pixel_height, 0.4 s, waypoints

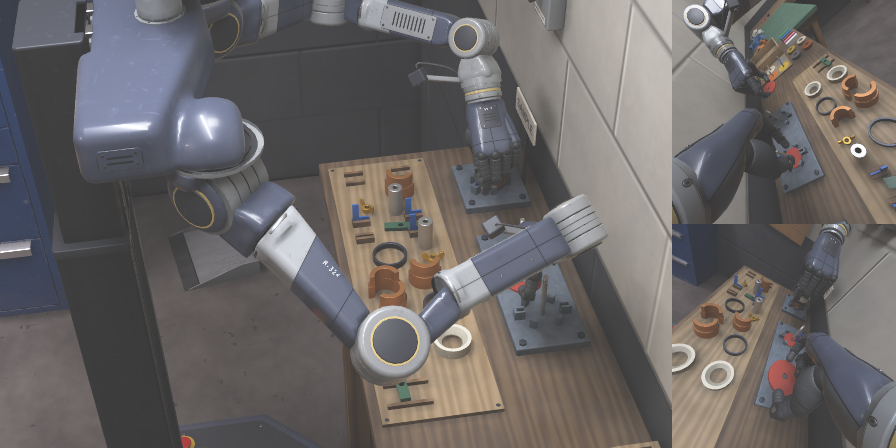R 227 1173 1244, -16 99 1, 2 0 100, 31, tips 16 16 110, 15 78 112, 6 45 65, -10 42 57, -22 41 52. L 192 1153 1460, 3 100 -3, -17 4 99, 3, tips 15 -33 124, 16 -61 126, 7 -43 72, -10 -41 64, -22 -40 58. Base. Camera 1299, -3 64 76, 100 5 0

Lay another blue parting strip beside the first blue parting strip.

R542268105500492500498t500502500i500498500m500500501r500500500l500500500 L414170144498499501499t500500500i499500500m500499502r500501502l501501501 B500500500
